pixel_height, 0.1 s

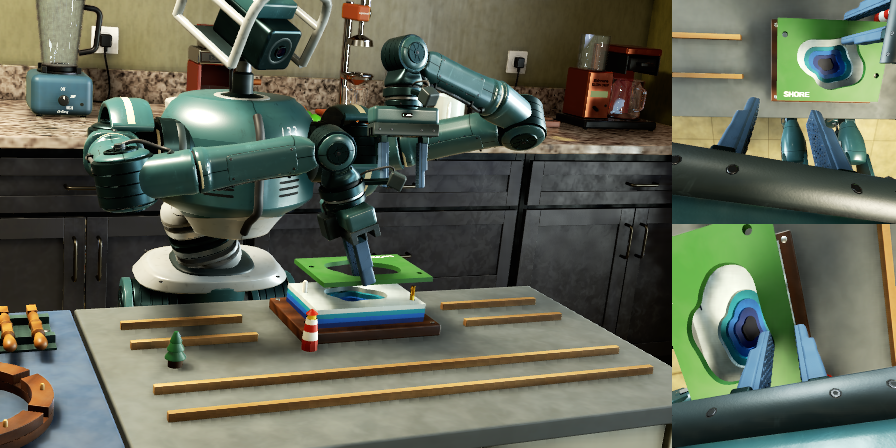R 78 438 1431, 31 94 12, 38 0 -92, 23. L 136 315 1574, 7 97 -22, -98 2 -19, 50. Base. Camera 537, 2 25 97, 100 -8 0

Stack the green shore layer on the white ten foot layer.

R360275097500500501494
